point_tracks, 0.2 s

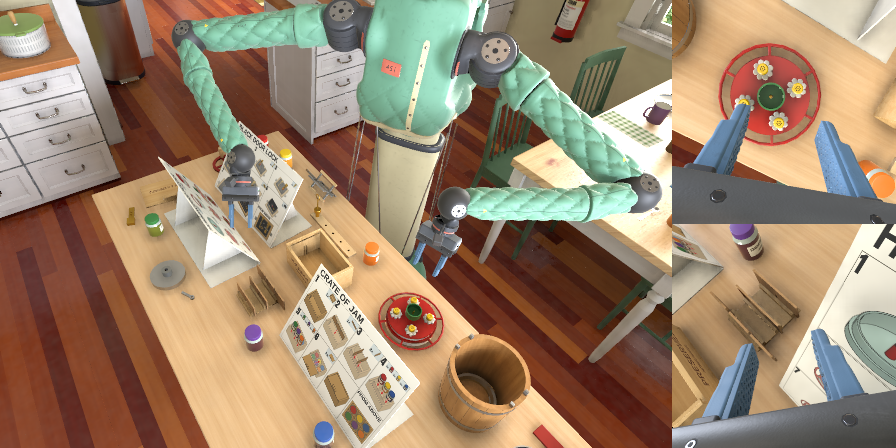R -304 0 1427, -2 100 8, -100 -2 -4, 46. L 258 120 1274, -26 83 49, -78 -48 41, 56. Base. Camera 2053, 5 -68 -73
0: (240.1, 185.3, 1.417)
1: (250.3, 223.1, 1.428)
2: (229.6, 222.8, 1.425)
10: (441.0, 230.2, 1.215)
11: (414.0, 258.1, 1.289)
12: (436.7, 271.8, 1.258)
base: (0.000, 0.000, 0.000)

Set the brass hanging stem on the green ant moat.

0: (240.0, 185.3, 1.417)
1: (250.2, 223.1, 1.428)
2: (229.5, 222.8, 1.425)
10: (431.6, 216.4, 1.198)
11: (408.0, 243.6, 1.284)
12: (431.1, 256.0, 1.257)
